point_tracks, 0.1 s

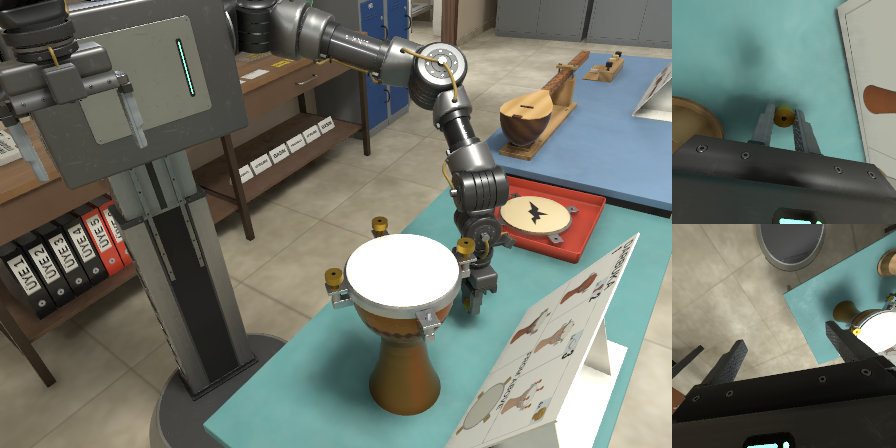R -305 -88 595, 10 82 57, 79 -41 45, 110. L 289 170 1019, 10 82 57, 23 53 -81, 26. Base. Camera 780, -10 -82 -57
0: (48.3, 54.4, 0.526)
1: (34.6, 171.0, 0.565)
2: (141.5, 135.3, 0.624)
10: (473.1, 259.1, 0.951)
11: (474.8, 309.9, 1.000)
12: (464.9, 295.5, 1.038)
base: (0.000, 0.000, 0.000)

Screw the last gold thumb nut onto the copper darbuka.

0: (47.9, 54.1, 0.527)
1: (34.3, 170.7, 0.566)
2: (141.2, 135.0, 0.624)
10: (474.8, 239.8, 0.924)
11: (475.7, 292.1, 0.975)
12: (466.7, 279.7, 1.008)
